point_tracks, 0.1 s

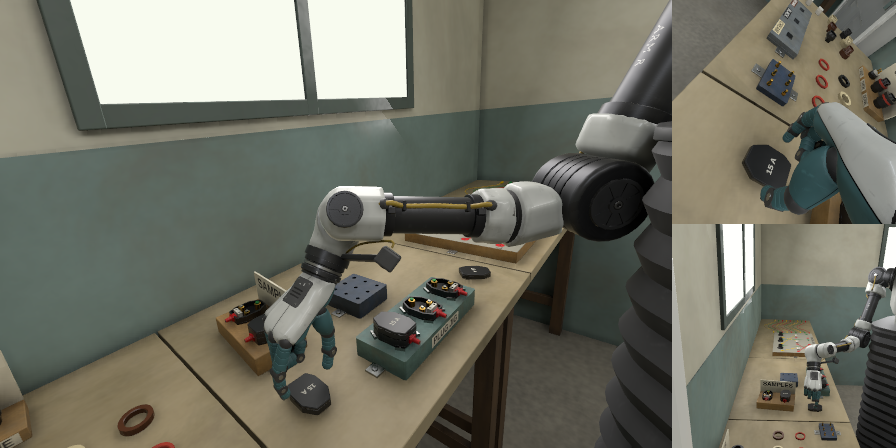R -41 211 452, 9 95 30, -74 26 -62, 39, tips 15 10 124, 15 83 125, 6 43 74, -10 40 66, -21 39 59. Base. Camera 375, -9 -95 -30
0: (295.1, 298.0, 0.416)
1: (321.8, 362.5, 0.470)
2: (288.4, 385.6, 0.434)
3: (0.015, 0.010, 0.124)
4: (0.015, 0.083, 0.125)
5: (0.006, 0.043, 0.074)
6: (-0.010, 0.040, 0.066)
7: (-0.021, 0.039, 0.059)
base: (0.000, 0.000, 0.000)

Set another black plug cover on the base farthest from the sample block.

0: (296.1, 297.6, 0.416)
1: (322.6, 362.2, 0.470)
2: (289.4, 385.2, 0.434)
3: (0.015, 0.009, 0.124)
6: (-0.010, 0.040, 0.065)
